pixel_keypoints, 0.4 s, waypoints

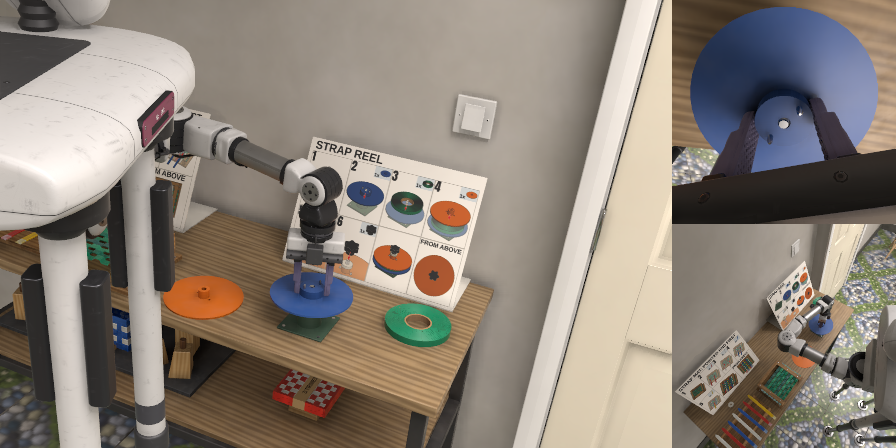R -48 128 1504, -9 89 44, 100 10 0, 49. Base. Camera 872, 9 -89 -44

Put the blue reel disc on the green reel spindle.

R480517501462596496489593507 B500500500
